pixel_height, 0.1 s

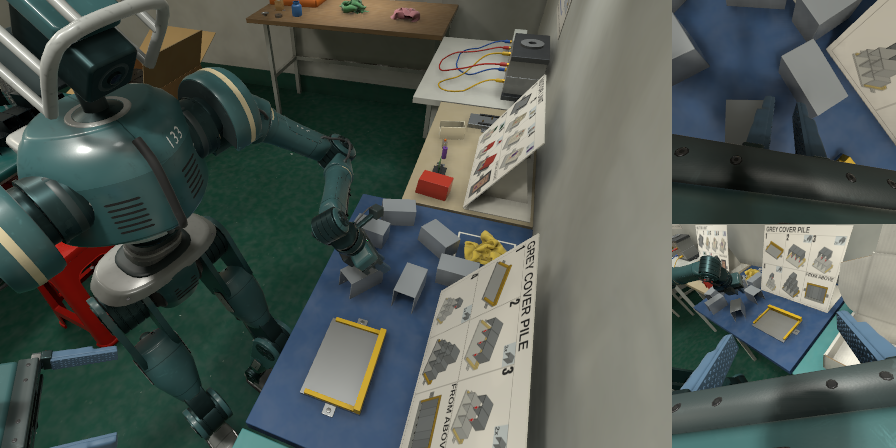R -311 492 207, 87 35 35, 38 -1 -93, 110. L 79 725 606, 55 82 19, 34 0 -94, 22. Base. Camera 826, -3 70 72, 100 4 0

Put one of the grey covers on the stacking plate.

R106394335 L369267101500494499500 B500500500
